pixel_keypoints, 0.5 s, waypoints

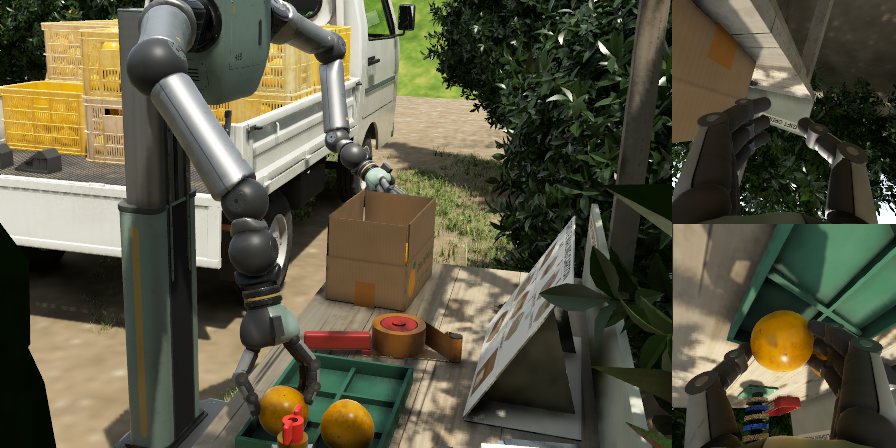R -84 271 1223, 19 98 -1, 91 -17 37, 68, tips 0 -45 145, 23 34 146, 0 41 147, -23 34 146. L 188 -47 2161, 59 64 -49, 63 2 77, 32, tips 0 25 144, 23 -23 146, 0 -24 147, -23 -24 146. Base. Camera 683, 3 -96 -28

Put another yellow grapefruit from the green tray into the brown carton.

R458573493458695492497674499t500522497i500490498m500484498r500488498 L540433500573473502560472499t500500500i500500500m500500500r500500500 B500500500
